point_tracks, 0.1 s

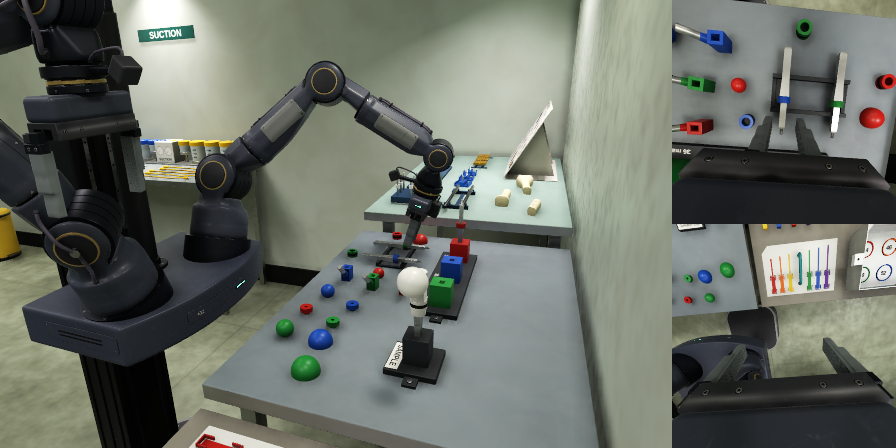R -295 -38 585, 4 95 31, -39 30 -87, 110. L 190 35 1193, -23 88 41, 38 -30 87, 33. Base. Camera 1294, -4 -95 -31
0: (78.4, 93.2, 0.547)
1: (138.1, 181.0, 0.641)
2: (51.1, 207.1, 0.528)
10: (424.2, 194.0, 1.143)
11: (412.2, 233.5, 1.216)
12: (407.0, 240.4, 1.169)
base: (0.000, 0.000, 0.000)

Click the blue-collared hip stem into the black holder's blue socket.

0: (78.2, 93.2, 0.547)
1: (138.0, 181.1, 0.641)
2: (51.0, 207.2, 0.528)
10: (424.7, 198.3, 1.144)
11: (410.6, 236.7, 1.218)
12: (405.4, 243.7, 1.171)
